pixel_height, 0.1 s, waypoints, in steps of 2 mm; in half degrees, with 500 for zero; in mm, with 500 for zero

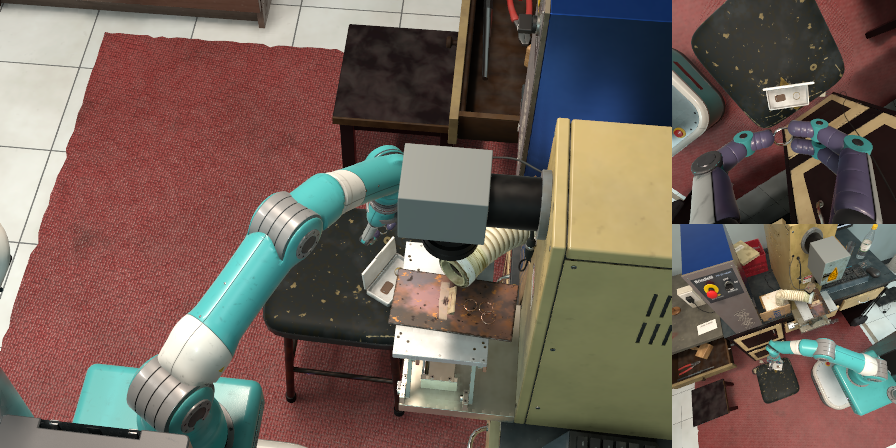R 5 1707 1104, -7 99 15, 66 -7 75, 13, tips 0 -16 108, 10 10 109, -10 12 109. Camera 2319, -4 84 55, 100 5 0

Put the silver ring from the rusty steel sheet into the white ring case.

R395236290499490504487t500502499i500499500m500497498
